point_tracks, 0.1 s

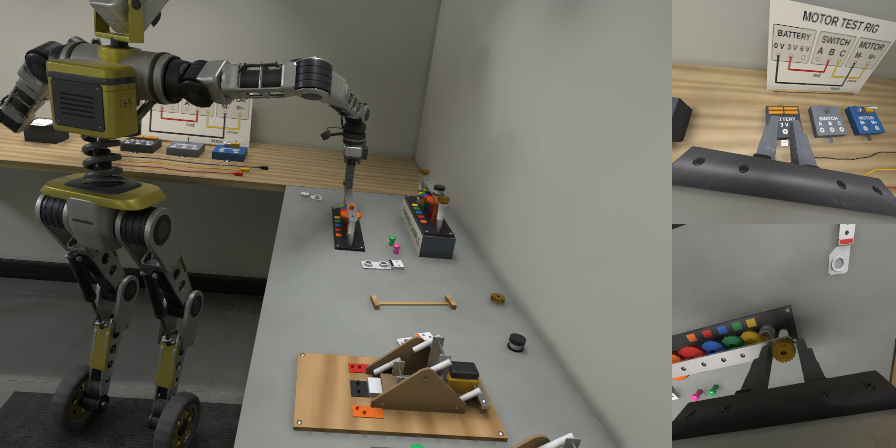R 38 -126 1491, -10 92 37, -1 -37 93, 35. L -798 -498 1775, 10 30 95, 97 17 -16, 17. Base. Camera 535, 10 -92 -37
0: (352.2, 142.2, 1.446)
1: (348.0, 184.0, 1.466)
2: (347.3, 178.6, 1.516)
10: (94.5, 64.5, 1.661)
11: (117.9, 85.2, 1.772)
12: (108.7, 84.0, 1.778)
base: (0.000, 0.000, 0.000)

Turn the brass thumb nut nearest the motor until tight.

0: (352.2, 142.2, 1.446)
1: (352.1, 184.0, 1.469)
2: (343.3, 178.5, 1.513)
